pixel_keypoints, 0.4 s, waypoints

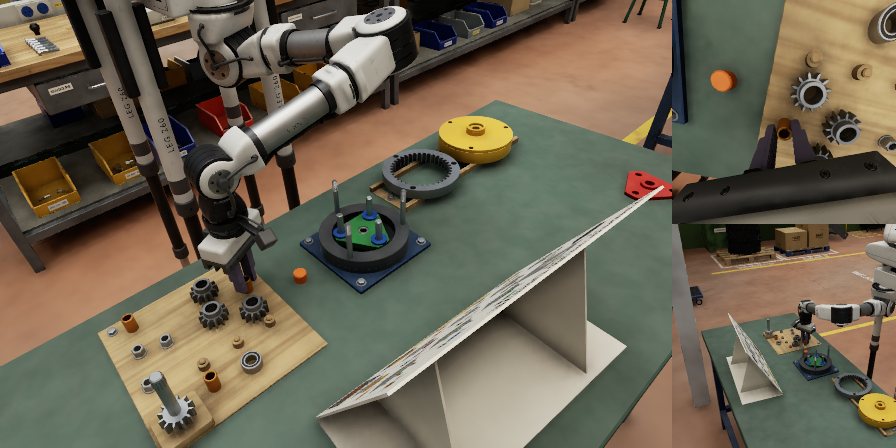R -158 98 800, 9 77 63, -39 61 -69, 20. Base. Camera 591, -8 -77 -63

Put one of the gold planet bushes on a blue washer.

R392493489412565485404582495 B500500500
